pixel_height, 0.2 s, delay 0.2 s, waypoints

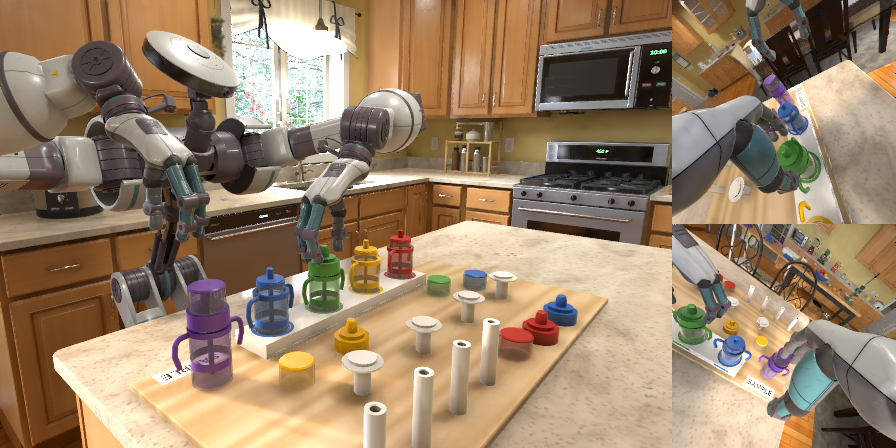R -252 142 677, 1 100 0, 76 0 -65, 80, tips 22 8 153, 34 108 154, 9 108 155. L -20 220 817, 0 100 -1, 50 1 86, 70, tips 22 -13 153, 33 -103 154, 9 -104 154. Base. Camera 373, 0 21 98, 100 0 0

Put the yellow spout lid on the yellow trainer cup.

R247238203500461500501t500500500i500500500m500500500 L380242164501468500510t499505500i500495500m500495500 B499500500
